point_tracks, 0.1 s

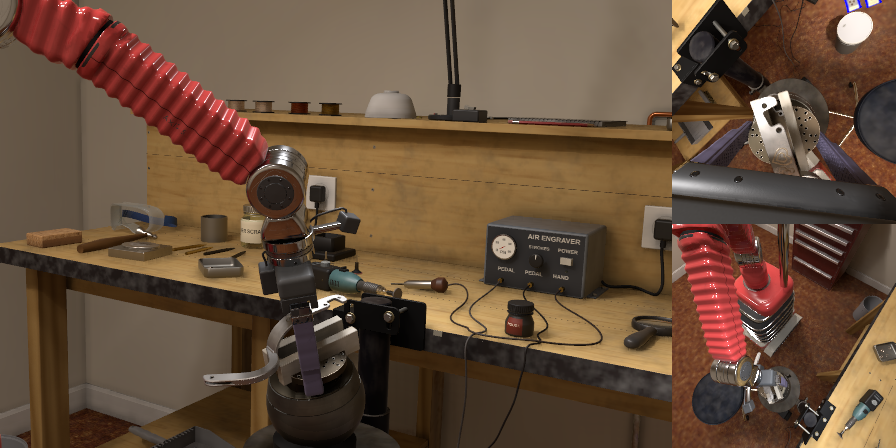R -39 191 1121, 12 90 42, 14 40 -90, 116. Camera 510, 3 -99 -16
0: (295.0, 285.0, 1.070)
1: (302.6, 333.2, 1.182)
2: (312.9, 387.0, 1.059)

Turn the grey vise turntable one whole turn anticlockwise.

0: (295.0, 284.6, 1.069)
1: (286.8, 338.8, 1.172)
2: (330.3, 379.3, 1.069)
